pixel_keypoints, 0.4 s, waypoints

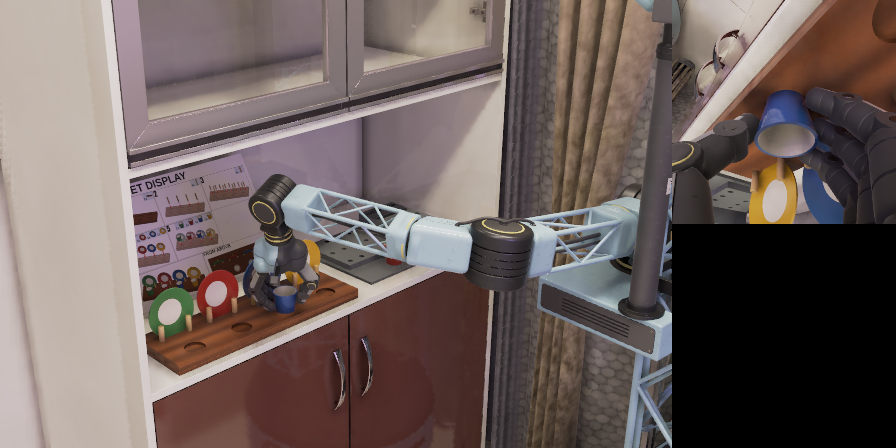R -112 156 2040, 4 73 68, -99 -6 13, 45, tips 0 -33 176, 30 28 177, 0 35 178, -30 27 177. Camera 970, -1 -93 -37

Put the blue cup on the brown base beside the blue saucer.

R445547500464606500434602501t500499500i500502500m500501500r500502500
